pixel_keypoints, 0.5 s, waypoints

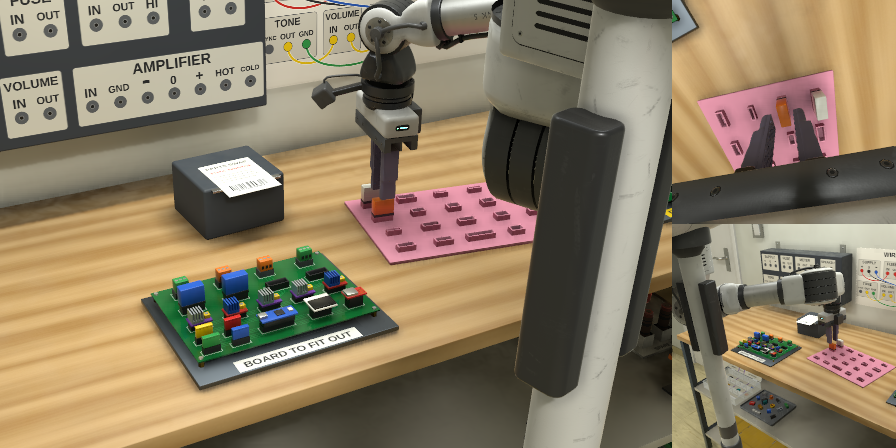R 64 -53 1317, -2 88 47, -32 -45 83, 22. Base. Camera 628, 2 -88 -47

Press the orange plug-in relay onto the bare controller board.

R549343509551474509540454509 B500500500
